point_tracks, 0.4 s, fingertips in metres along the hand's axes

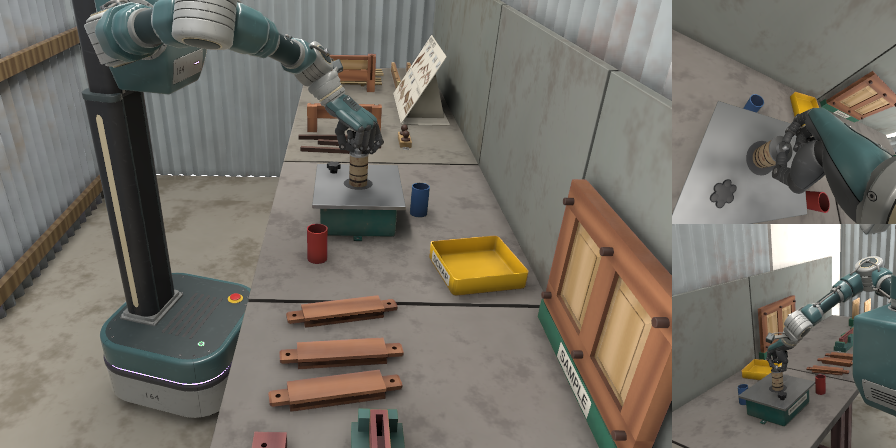R 51 -153 1258, 0 87 49, 93 18 -32, 6, tips 18 31 106, 19 61 108, 6 44 68, -10 40 61, -21 39 55. Base. Camera 634, 1 -87 -48
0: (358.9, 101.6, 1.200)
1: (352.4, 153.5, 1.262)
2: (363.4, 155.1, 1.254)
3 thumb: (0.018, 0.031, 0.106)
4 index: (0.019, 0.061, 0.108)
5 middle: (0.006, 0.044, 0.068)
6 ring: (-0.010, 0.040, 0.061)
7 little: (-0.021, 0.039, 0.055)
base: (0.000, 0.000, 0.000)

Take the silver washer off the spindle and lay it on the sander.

0: (359.1, 91.8, 1.190)
1: (353.7, 144.8, 1.252)
2: (362.2, 146.0, 1.245)
3 thumb: (0.018, 0.037, 0.103)
4 index: (0.020, 0.053, 0.104)
5 middle: (0.006, 0.044, 0.065)
6 ring: (-0.010, 0.040, 0.058)
7 little: (-0.021, 0.039, 0.053)
